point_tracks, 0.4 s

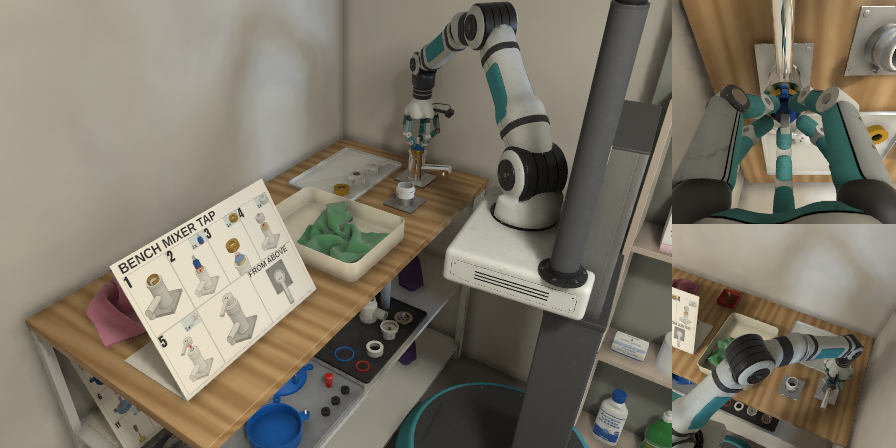R 266 -265 1815, 1 85 53, -100 0 1, 26, tips 0 -21 145, 20 -7 146, 13 18 146, -12 17 145, -19 -6 145. Base. Camera 871, -1 -85 -53
0: (420.4, 104.8, 1.752)
1: (424.9, 140.6, 1.815)
2: (410.5, 140.7, 1.816)
3: (0.000, -0.021, 0.145)
4: (0.020, -0.007, 0.146)
5: (0.013, 0.018, 0.146)
6: (-0.012, 0.017, 0.145)
7: (-0.019, -0.006, 0.145)
base: (0.000, 0.000, 0.000)

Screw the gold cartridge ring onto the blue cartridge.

0: (415.3, 92.2, 1.723)
1: (425.1, 128.8, 1.787)
2: (400.3, 129.3, 1.785)
3: (0.000, -0.039, 0.147)
4: (0.037, -0.012, 0.147)
5: (0.023, 0.032, 0.147)
6: (-0.023, 0.032, 0.147)
7: (-0.038, -0.012, 0.147)
